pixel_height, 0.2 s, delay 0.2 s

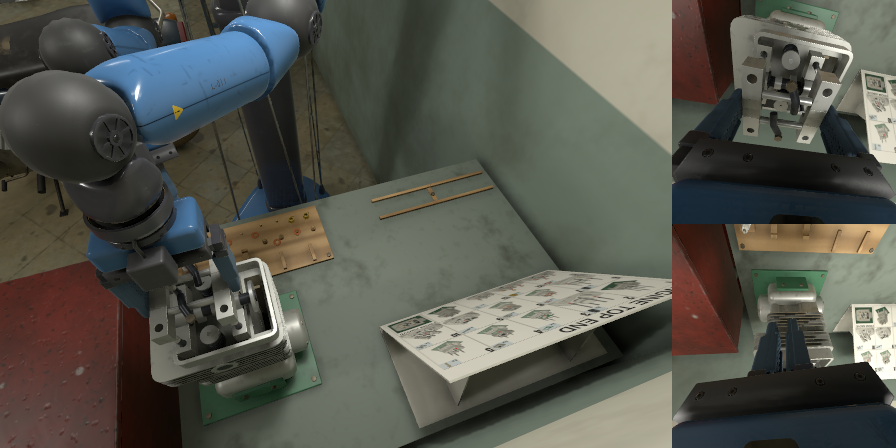R -261 440 319, 22 91 -36, 85 0 52, 12. L -172 387 157, 4 99 -13, 95 0 31, 91. Base. Camera 714, 0 84 54, 100 -1 0

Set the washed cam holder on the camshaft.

R169205274 L192291318500500500490 B500500500
